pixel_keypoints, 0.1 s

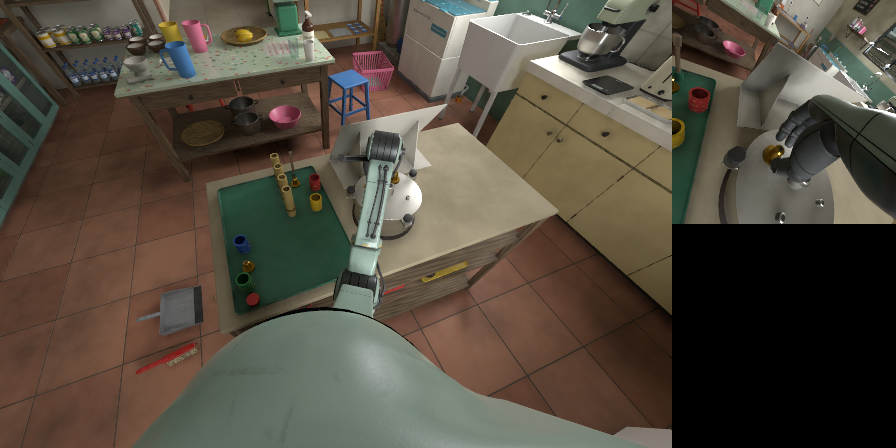R 114 -155 842, 0 54 84, 17 -83 53, 30, tips 19 32 149, 31 81 150, 8 81 150, -13 48 80. Base. Head -9 54. Camera 1544, 0 -59 -81

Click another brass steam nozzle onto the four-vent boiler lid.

R527387470524441469525421477t500496500i500503500m500504500r500500500 B500500500 E500500
